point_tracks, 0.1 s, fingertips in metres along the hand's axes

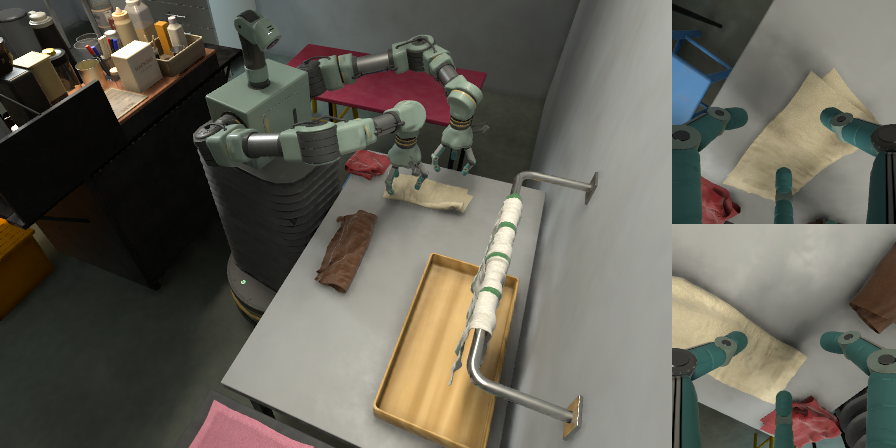R 200 -124 1326, 4 68 73, -96 -17 21, 76, tips 0 -47 146, 40 23 146, -40 23 146. L 368 -187 1381, 5 68 73, 69 50 -52, 77, tips 0 46 146, 40 -23 146, -41 -24 147. Base. Camera 1769, -4 -68 -73
0: (403.8, 150.5, 1.238)
1: (416.6, 184.6, 1.315)
2: (385.1, 179.9, 1.336)
3 thumb: (0.000, -0.047, 0.146)
4 index: (0.040, 0.023, 0.146)
5 middle: (-0.040, 0.023, 0.146)
10: (457.1, 132.2, 1.294)
11: (464.2, 170.7, 1.356)
12: (438.8, 157.4, 1.407)
13 thumb: (0.000, 0.046, 0.146)
14 index: (0.040, -0.023, 0.146)
15 middle: (-0.041, -0.024, 0.147)
base: (0.000, 0.000, 0.000)

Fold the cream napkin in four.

0: (412.1, 155.2, 1.236)
1: (425.2, 186.7, 1.320)
2: (392.4, 186.5, 1.327)
3 thumb: (0.000, -0.048, 0.146)
4 index: (0.040, 0.024, 0.147)
5 middle: (-0.041, 0.024, 0.146)
10: (448.8, 129.8, 1.316)
11: (455.2, 168.3, 1.377)
12: (431.6, 153.9, 1.431)
14 index: (0.040, -0.023, 0.147)
